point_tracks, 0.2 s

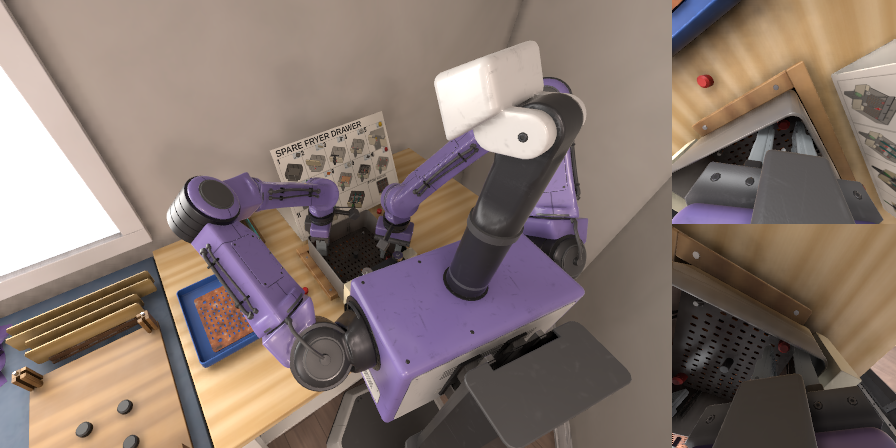R 156 86 939, 0 69 72, 95 21 -21, 28. L -37 67 961, 1 69 73, 12 -72 68, 28. Base. Camera 796, -1 -69 -72
0: (394.3, 224.1, 0.852)
1: (380.8, 250.7, 0.944)
2: (397.1, 254.5, 0.934)
10: (320.8, 217.4, 0.874)
11: (323.6, 239.6, 0.977)
12: (321.2, 252.1, 0.944)
base: (0.000, 0.000, 0.000)

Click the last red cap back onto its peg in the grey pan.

0: (397.4, 207.2, 0.809)
1: (382.9, 236.8, 0.901)
2: (400.1, 240.5, 0.892)
10: (319.9, 202.7, 0.832)
11: (323.0, 227.5, 0.935)
12: (320.4, 240.1, 0.903)
